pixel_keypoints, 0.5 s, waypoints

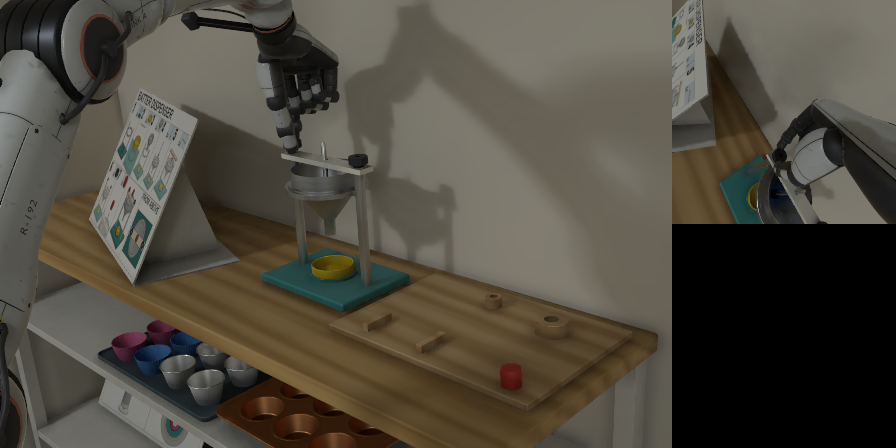R -71 -141 1346, 8 94 33, 29 -34 89, 10, tips 15 44 177, 26 87 179, 10 63 99, -14 58 88, -31 58 80. Camera 539, -8 -94 -33

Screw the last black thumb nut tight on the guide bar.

R448257500451372497458364502t504495500i497505500m500500501r500500500l500500500
